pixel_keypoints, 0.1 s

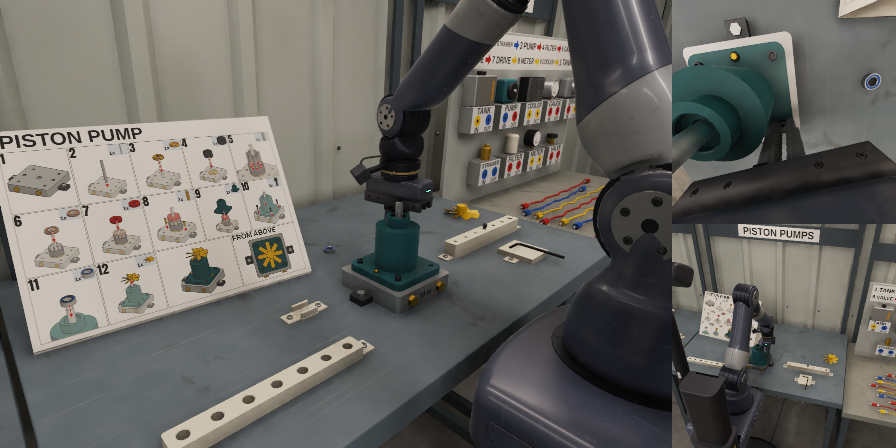R 107 33 777, -1 94 34, -77 -23 60, 9. Base. Camera 352, 1 -94 -34

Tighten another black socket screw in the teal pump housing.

R562428500568529497547522503 B500500500
